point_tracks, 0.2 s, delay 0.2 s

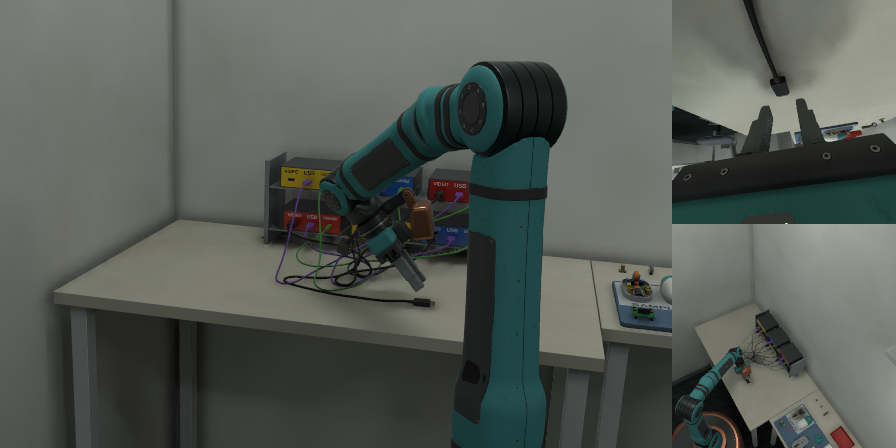R 155 108 1668, 60 79 9, 17 -24 96, 31. Camera 565, 4 -97 -25
0: (379.0, 229.8, 1.657)
1: (415.5, 283.8, 1.644)
2: (417.6, 275.8, 1.692)

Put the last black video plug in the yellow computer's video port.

0: (382.1, 247.0, 1.664)
1: (418.7, 300.8, 1.651)
2: (420.8, 292.3, 1.699)
